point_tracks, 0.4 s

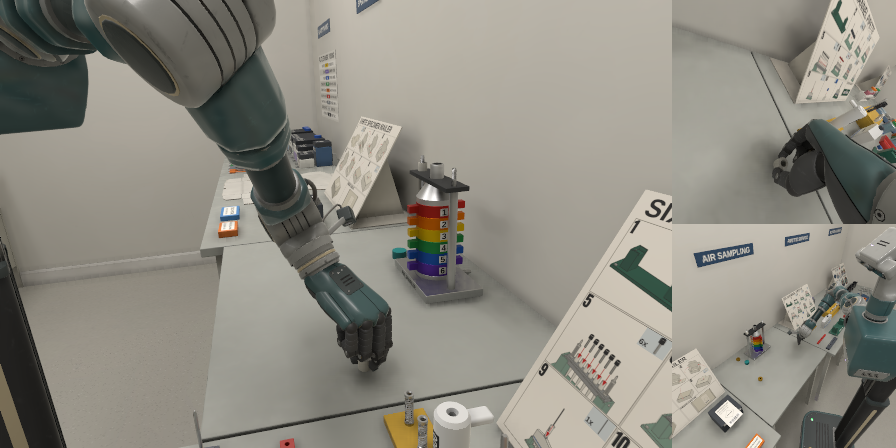R 39 184 601, 6 95 30, 77 14 -62, 4, tips 15 33 124, 16 61 125, 7 43 72, -10 40 64, -21 39 57. Base. Camera 388, -5 -95 -31
0: (359.5, 277.5, 0.564)
1: (356.6, 354.6, 0.608)
2: (370.9, 360.4, 0.593)
3: (0.015, 0.033, 0.124)
4: (0.016, 0.061, 0.125)
5: (0.007, 0.043, 0.072)
6: (-0.010, 0.040, 0.064)
7: (-0.021, 0.039, 0.057)
base: (0.000, 0.000, 0.000)

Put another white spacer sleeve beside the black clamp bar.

0: (367.0, 209.0, 0.555)
1: (364.3, 292.8, 0.597)
2: (377.0, 296.1, 0.586)
3: (0.016, 0.038, 0.123)
4: (0.016, 0.056, 0.124)
5: (0.007, 0.044, 0.067)
6: (-0.010, 0.040, 0.060)
7: (-0.021, 0.040, 0.054)
